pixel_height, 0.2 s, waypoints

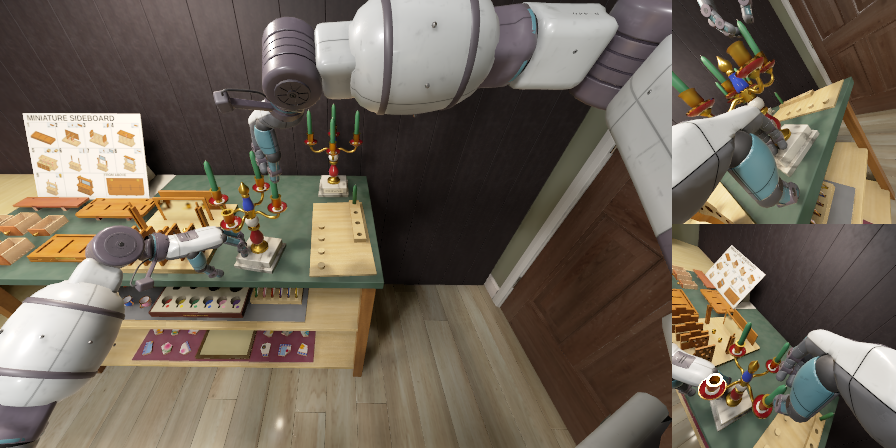R -145 262 512, -7 100 6, -44 -9 90, 22, tips 21 36 153, 33 79 154, 9 79 154. L -296 525 475, 25 93 26, -69 36 -63, 61, tips 22 -17 153, 30 -99 154, 6 -99 154. Base. Head -24 40. Camera 568, 0 64 77, 100 0 0

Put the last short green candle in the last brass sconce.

R270168305500500500499t500500500i500500500m499501500 L231265026495500502485t500501500i500500500m500509501 B500500500
